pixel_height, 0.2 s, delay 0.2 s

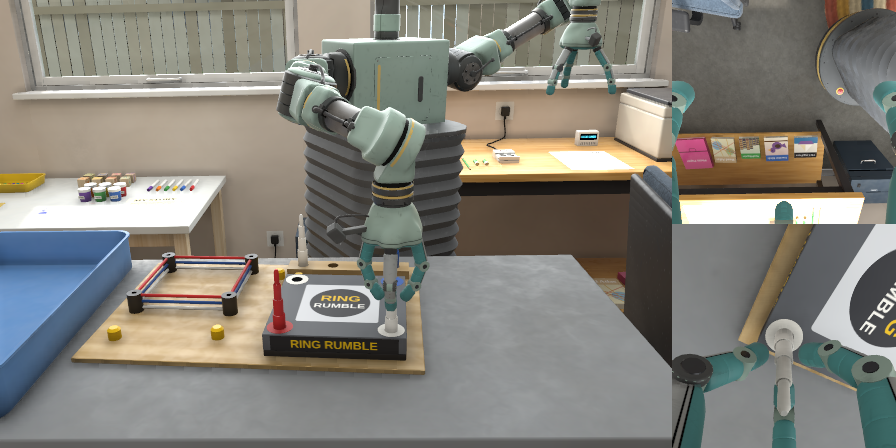R 76 417 827, 0 100 0, 15 0 99, 29, tips 0 -22 147, 19 11 147, -19 11 147. L 576 200 1486, 0 100 0, -88 0 -47, 142, tips 0 82 147, 71 -41 147, -71 -41 147. Base. Camera 528, -1 34 94, 100 2 0

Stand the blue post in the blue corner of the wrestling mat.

R391238195500503500502t500500500i500500500m500500500 L574086328500500500500 B500500500
